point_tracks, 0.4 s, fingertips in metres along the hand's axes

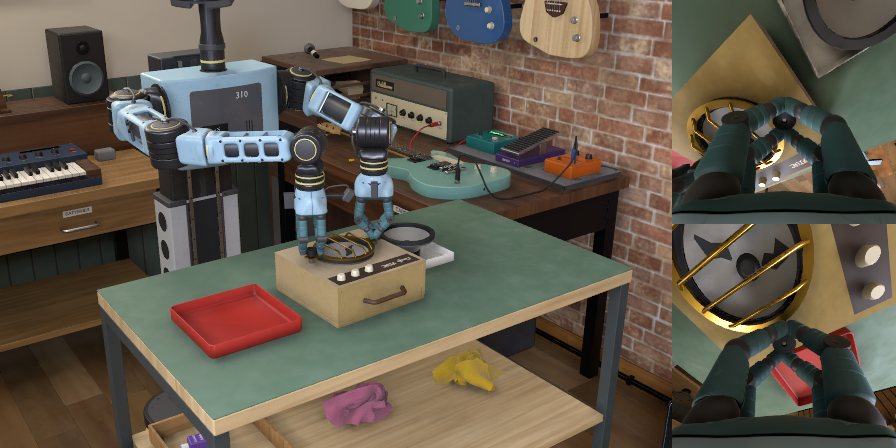R -51 50 1692, 1 93 36, 12 35 -93, 0, tips 19 -2 129, 19 8 131, -19 3 130, -19 -7 132. L 83 14 1783, 2 94 35, 100 -1 -2, 0, tips 18 4 130, 19 -3 130, -19 -3 130, -19 3 129. Base. Camera 770, -1 -93 -36
0: (309.1, 192.2, 1.650)
1: (309.9, 245.1, 1.702)
2: (310.8, 248.8, 1.683)
3 thumb: (0.019, -0.002, 0.129)
4 index: (0.019, 0.008, 0.131)
5 middle: (-0.019, 0.003, 0.130)
6 ring: (-0.019, -0.007, 0.132)
10: (372.8, 177.1, 1.741)
11: (377.4, 229.4, 1.783)
12: (368.3, 229.5, 1.783)
13 thumb: (0.018, 0.004, 0.130)
14 index: (0.019, -0.003, 0.130)
15 middle: (-0.019, -0.003, 0.130)
16 ring: (-0.019, 0.003, 0.129)
base: (0.000, 0.000, 0.000)

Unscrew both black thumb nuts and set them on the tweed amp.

0: (309.0, 192.0, 1.650)
1: (306.2, 245.8, 1.697)
2: (314.4, 247.6, 1.688)
3 thumb: (0.019, 0.011, 0.123)
4 index: (0.019, -0.016, 0.118)
5 middle: (-0.019, -0.018, 0.117)
6 ring: (-0.019, 0.018, 0.117)
10: (372.6, 176.9, 1.740)
11: (375.4, 227.8, 1.791)
12: (369.8, 230.6, 1.776)
13 thumb: (0.018, -0.009, 0.122)
14 index: (0.019, 0.018, 0.117)
15 middle: (-0.019, 0.018, 0.117)
16 ring: (-0.019, -0.017, 0.117)
